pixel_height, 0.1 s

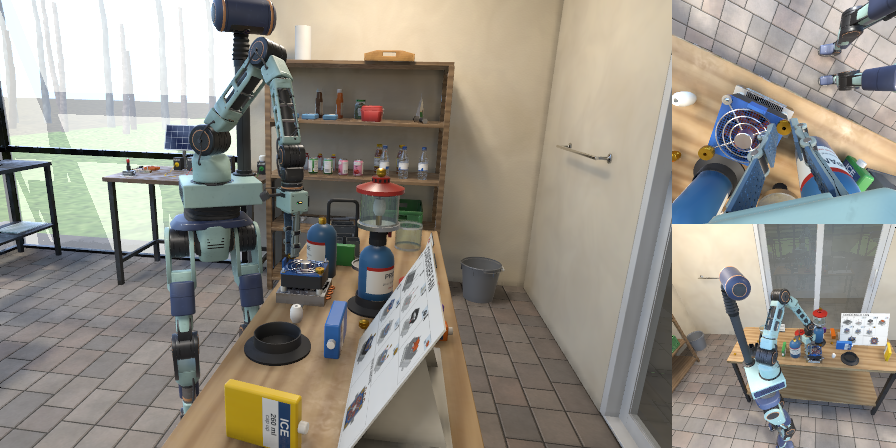R -122 448 1353, 0 100 0, -53 1 85, 24. Base. Camera 573, 1 26 97, 100 -3 0

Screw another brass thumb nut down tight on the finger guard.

R291248125500503500488 B500500500
